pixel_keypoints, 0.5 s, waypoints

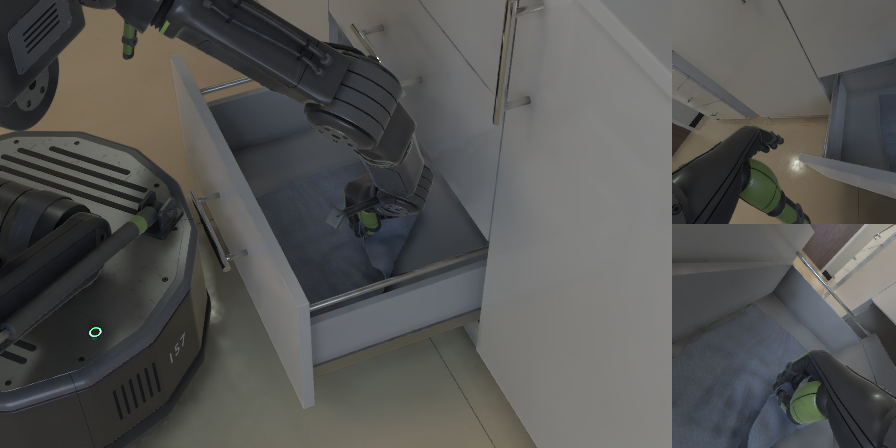R 49 12 1729, 8 65 76, -45 -65 61, 0, tips 16 48 120, 25 56 125, 5 57 124, -13 53 122, -28 55 110. L -281 -293 1680, 2 68 73, -41 67 -62, 96, tips 15 12 123, 21 -106 124, 4 -106 125, -13 -107 122, -28 -104 102. Camera 1420, -2 -68 -73

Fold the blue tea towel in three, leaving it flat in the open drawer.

R524414499531501498528488498t504522488i495484493m500491497r500500500l500500500 L301122500293241500332176500
